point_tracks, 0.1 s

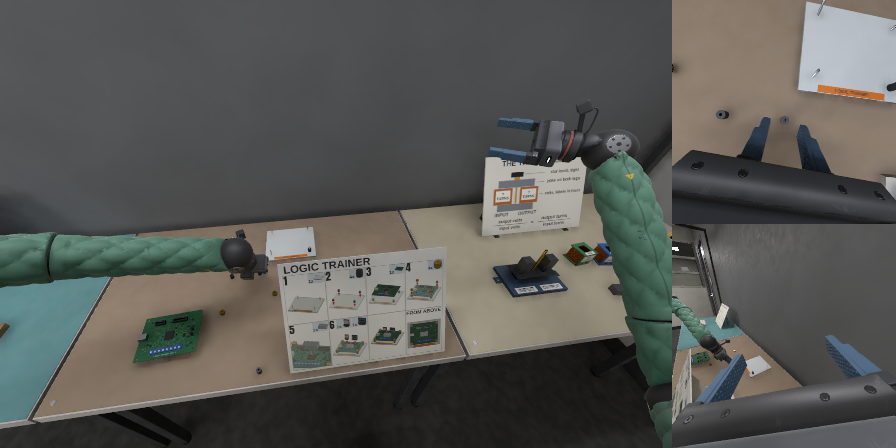R 397 -212 662, -87 -28 41, 47 -75 47, 110. L -265 155 906, -1 36 93, 100 -3 2, 38. Base. Camera 767, 0 -74 -67
0: (557.3, 143.7, 0.612)
1: (492.8, 152.5, 0.631)
2: (502.7, 120.6, 0.692)
10: (244.9, 261.1, 0.794)
11: (264.4, 269.3, 0.906)
12: (246.8, 269.8, 0.905)
base: (0.000, 0.000, 0.000)

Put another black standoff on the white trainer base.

0: (557.4, 143.7, 0.612)
1: (492.8, 152.5, 0.631)
2: (502.7, 120.6, 0.692)
10: (245.3, 260.9, 0.795)
11: (264.6, 269.0, 0.908)
12: (247.0, 269.7, 0.906)
